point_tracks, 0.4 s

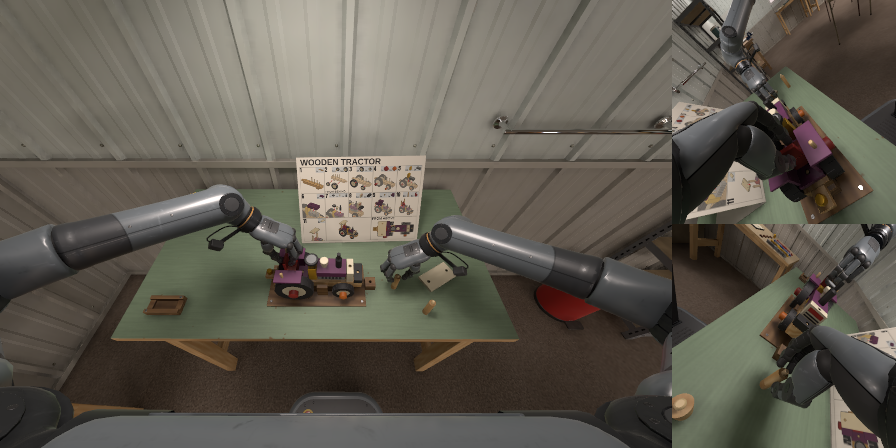R 185 156 703, 0 66 75, -100 1 0, 23, tips 17 27 123, 25 67 124, 6 67 124, -13 40 66. L -138 95 640, 4 67 74, -100 -1 7, 14, tips 17 -31 124, 25 -62 124, 6 -62 124, -13 -41 60. Base. Head 0 50. Camera 1528, 0 -64 -77
0: (406.1, 252.8, 0.612)
1: (404.4, 275.3, 0.703)
2: (389.9, 275.4, 0.703)
3: (0.017, 0.027, 0.123)
4: (0.025, 0.067, 0.124)
5: (0.006, 0.067, 0.124)
6: (-0.013, 0.040, 0.066)
10: (273.8, 229.1, 0.551)
11: (277.9, 257.9, 0.641)
12: (290.3, 258.1, 0.639)
13: (0.017, -0.031, 0.124)
14: (0.025, -0.062, 0.124)
15: (0.006, -0.062, 0.124)
16: (-0.013, -0.041, 0.060)
base: (0.000, 0.000, 0.000)
head: (0.002, 0.873)

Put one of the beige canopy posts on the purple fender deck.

0: (405.5, 254.3, 0.618)
1: (404.1, 276.4, 0.708)
2: (389.2, 276.5, 0.708)
3: (0.017, 0.026, 0.124)
4: (0.025, 0.068, 0.125)
5: (0.006, 0.067, 0.125)
6: (-0.013, 0.040, 0.067)
10: (271.5, 222.2, 0.532)
11: (275.9, 253.0, 0.622)
12: (289.2, 253.2, 0.619)
13: (0.017, -0.030, 0.124)
14: (0.025, -0.063, 0.124)
16: (-0.013, -0.040, 0.067)
head: (0.002, 0.874)
